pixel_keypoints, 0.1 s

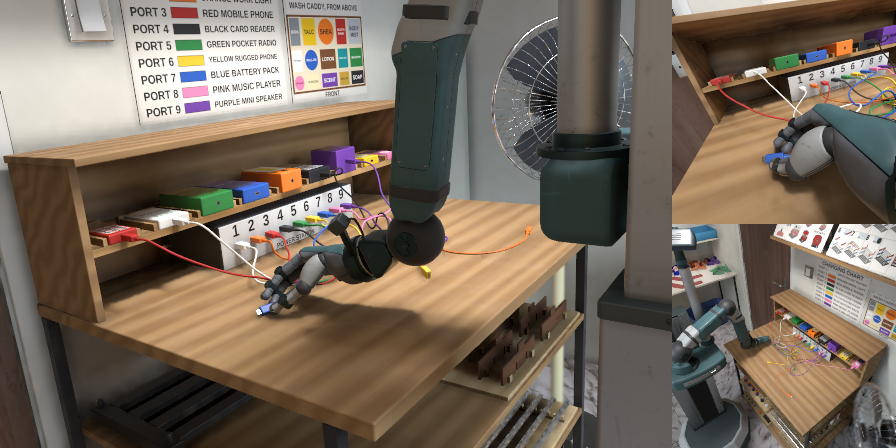R -90 112 873, -74 67 -1, -28 -30 91, 16, tips 14 31 124, 24 62 125, 6 62 125. Base. Camera 1117, -8 -96 -25

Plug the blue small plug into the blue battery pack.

R500534492440623499436607492t501500500i500497500m500495500 B500500500
